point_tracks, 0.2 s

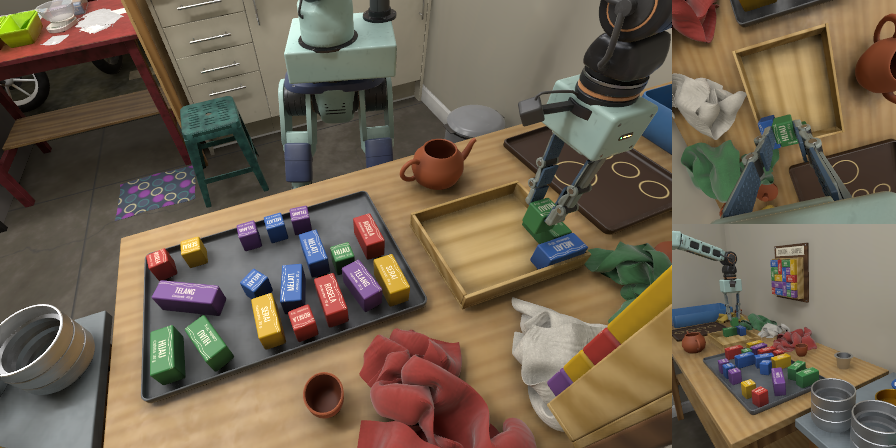R 324 -34 561, 7 65 76, -32 -70 64, 34. Camera 1352, -8 -65 -75
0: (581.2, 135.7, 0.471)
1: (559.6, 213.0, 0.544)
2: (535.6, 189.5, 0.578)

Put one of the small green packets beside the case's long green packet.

0: (582.0, 140.8, 0.476)
1: (560.4, 215.8, 0.551)
2: (538.0, 194.0, 0.583)
